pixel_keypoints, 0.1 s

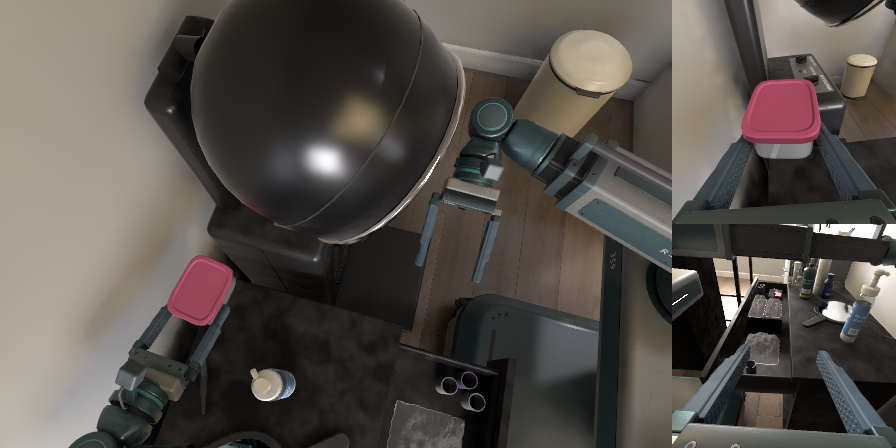R 180 68 654, -27 96 2, -95 -27 12, 80. L -216 130 650, 29 -68 67, 95 28 -13, 68. Camera 796, -2 -36 -93

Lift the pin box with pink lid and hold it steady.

R635443459646569462582542463 L311723453381627460335603459
